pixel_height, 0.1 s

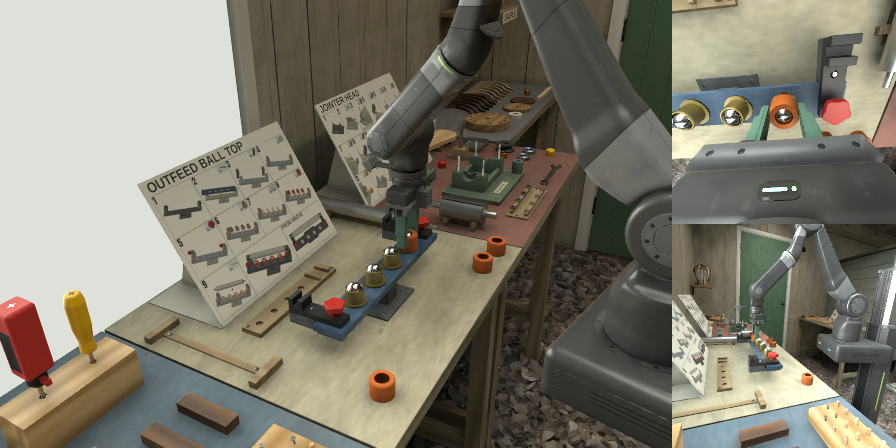R 121 543 1030, 0 100 0, 51 0 86, 40. Base. Camera 633, -2 44 90, 100 4 0

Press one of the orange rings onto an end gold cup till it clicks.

R407241079500500500490 B500500500
